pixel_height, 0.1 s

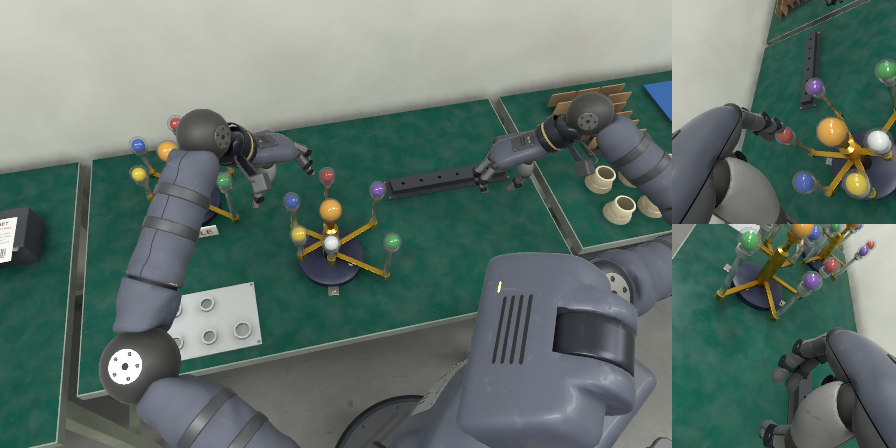R 338 805 599, 0 100 0, -100 0 5, 37, tips 15 21 124, 24 73 125, 6 73 125, -10 41 66, -22 39 59. L -91 701 521, 0 100 0, -75 1 -66, 96, tips 15 12 123, 23 -106 124, 6 -106 126, -10 -41 66, -22 -39 59. Base. Camera 1008, 1 85 53, 100 -1 0

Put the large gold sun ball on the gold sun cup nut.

R497185203500500500499t500501500r500500500l500500500 L275187303500500500500t500500500i500500500m500500500l501500499 B500500500
